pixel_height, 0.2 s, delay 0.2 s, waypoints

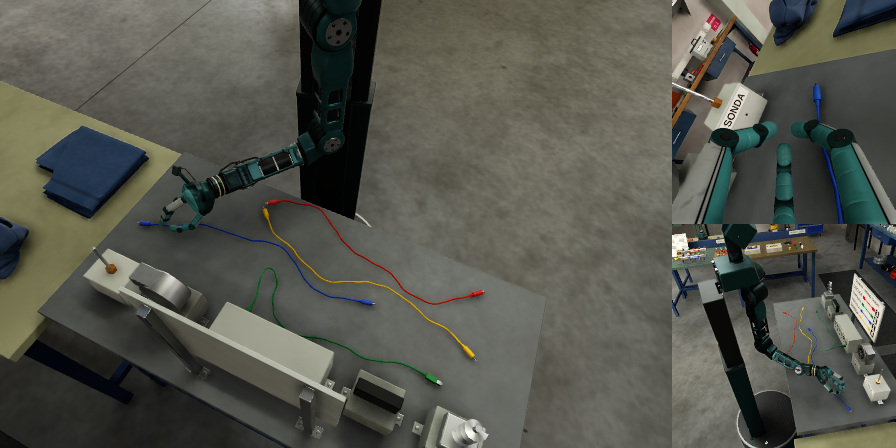R -419 970 634, -77 49 -40, 30 84 46, 21, tips 0 -19 153, 16 9 152, -17 10 152. Base. Camera 1032, 4 83 55, 100 -5 0

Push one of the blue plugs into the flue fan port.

R157215046478519483501t500500499i500500499m499500500 B500500500
